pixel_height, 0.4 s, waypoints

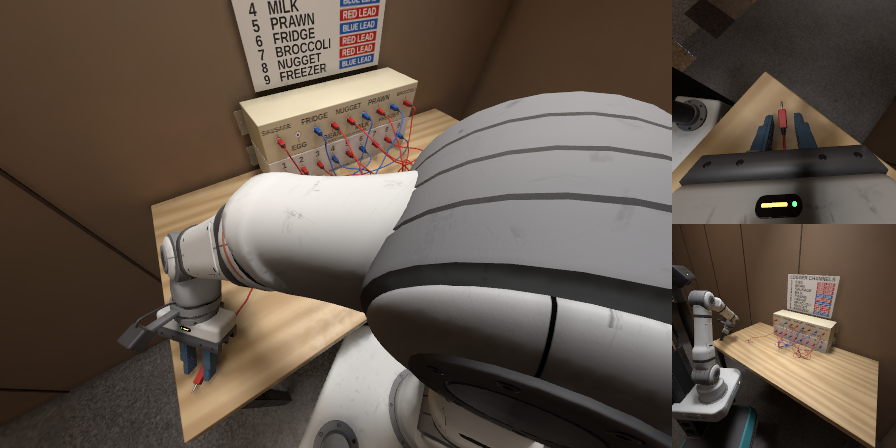R -241 470 46, -14 82 -56, -97 0 25, 29. Base. Head 26 52. Camera 491, 0 78 62, 100 0 0

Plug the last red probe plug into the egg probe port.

R200367018500500500471 B500500500 E500500
